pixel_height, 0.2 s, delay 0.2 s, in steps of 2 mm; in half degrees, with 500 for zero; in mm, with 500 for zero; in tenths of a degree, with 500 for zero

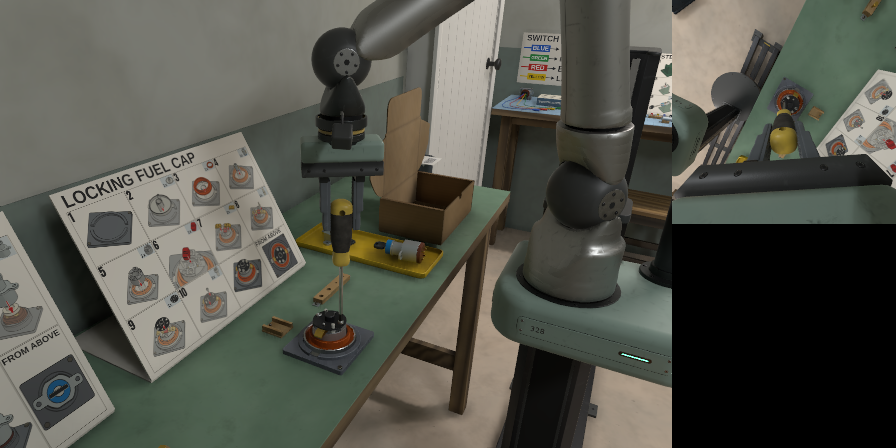R 10 304 698, 1 100 -2, -100 1 -9, 31. Base. Camera 1327, 0 40 91, 100 -1 0

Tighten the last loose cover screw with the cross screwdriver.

R341220511500606500469 B500500500
